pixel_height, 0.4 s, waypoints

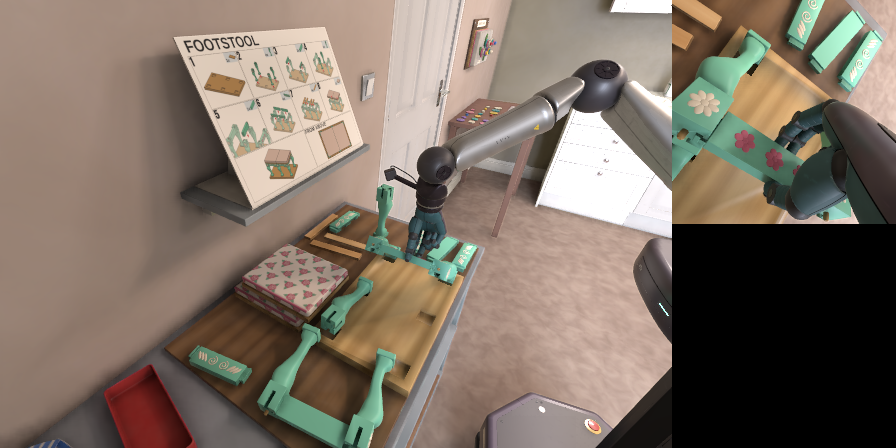R 191 510 636, -30 84 -45, 48 54 69, 33, tips 15 23 124, 23 70 125, 6 70 125, -10 43 56, -22 42 51. Base. Camera 659, 1 55 84, 100 -1 0

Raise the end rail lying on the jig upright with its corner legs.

R418241175471497518485t503527491i499487497m500485495r500499500l501500500
